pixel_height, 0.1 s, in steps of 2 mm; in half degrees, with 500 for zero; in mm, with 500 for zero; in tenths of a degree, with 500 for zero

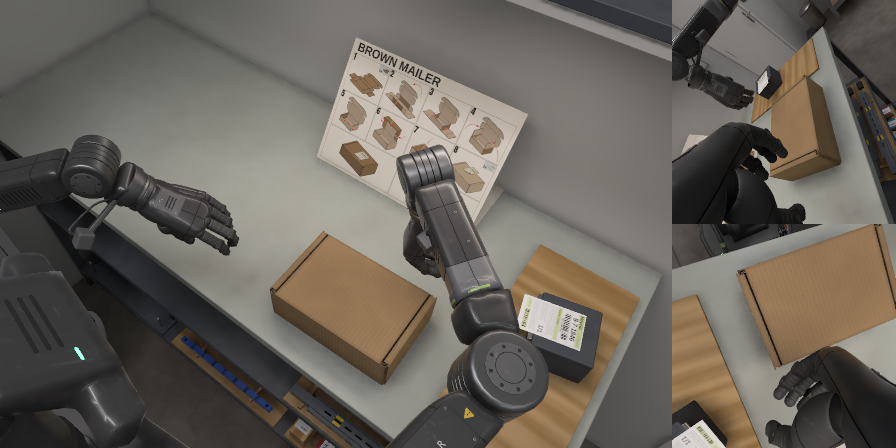R 207 791 523, 74 67 -7, -67 74 6, 22, tips 15 28 124, 21 65 126, 4 65 125, -12 66 122, -28 68 109. L -221 759 547, 16 96 22, -95 9 30, 57, tips 15 -20 124, 21 -90 125, 4 -94 125, -13 -76 122, -28 -81 109. Base. Camera 1832, 1 79 61, 100 -1 0

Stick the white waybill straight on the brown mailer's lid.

R451264520500500500501t500500500i500499499m500500500r500500500l500500500 L202241536500500500494t500499500i500505500m500505500r500505500l500504500 B500500500
